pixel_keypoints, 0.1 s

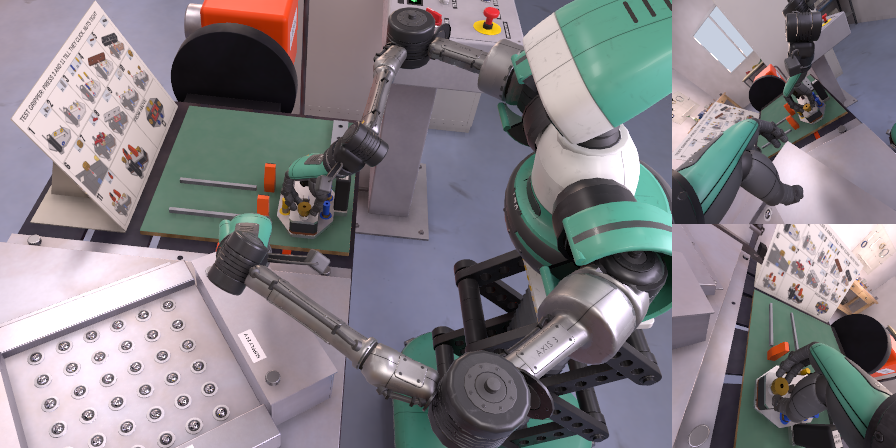R -62 -34 1210, -7 69 72, -86 -41 31, 23, tips 13 26 124, 24 65 125, 6 63 125, -9 41 58, -21 41 53. L -123 59 994, -8 51 86, 1 86 -51, 67, tips 15 -6 125, 24 -88 126, 6 -88 125, -10 -40 66, -21 -39 59. Base. Camera 951, 7 -68 -73

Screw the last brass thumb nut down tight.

R469402500480475503454468496t501496500i500505500m500507500r499500503l500499504 L420495500421591499424516501t500500500i500500500m500500500r500500500l500500499 B500500500
